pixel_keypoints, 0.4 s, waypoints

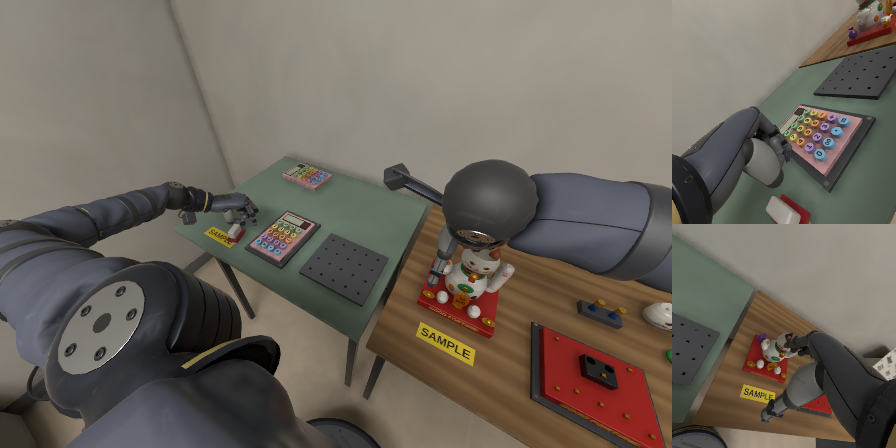R 195 60 415, 0 72 69, 67 -51 53, 96, tips 15 -12 123, 21 106 124, 4 106 125, -13 107 122, -28 104 102. L -265 -4 760, 33 62 71, -82 56 -11, 0, tips 22 -45 81, 17 -49 124, 6 -44 75, -10 -40 67, -22 -38 60. Base. Camera 600, 0 -72 -69

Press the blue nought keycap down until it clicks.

R638470499595582499623523499 L393476481415515483420510483t500500500i500502500m500500500r500500500l500500500 B500500500
